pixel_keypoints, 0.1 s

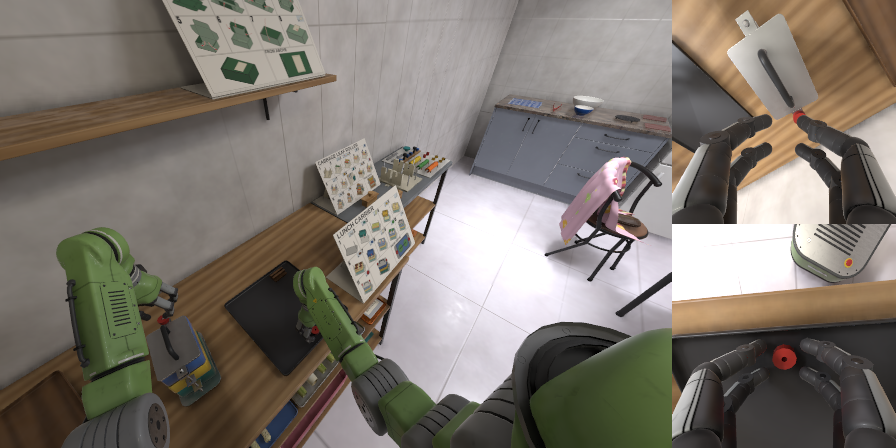R -71 354 845, 0 76 64, -70 46 -54, 37, tips 18 -26 146, 18 26 147, -18 26 147, -18 -26 147. L -456 217 639, -8 66 75, -98 6 -17, 27, tips 18 21 147, 18 -21 147, -18 -22 147, -18 22 147. Base. Camera 1689, 0 -76 -65

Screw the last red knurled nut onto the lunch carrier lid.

R476626500483647497473661503t500501500i500498500m500498500r500502500 L298592501310626500334623501t500501500i500500500m500500500r500500500 B500500500
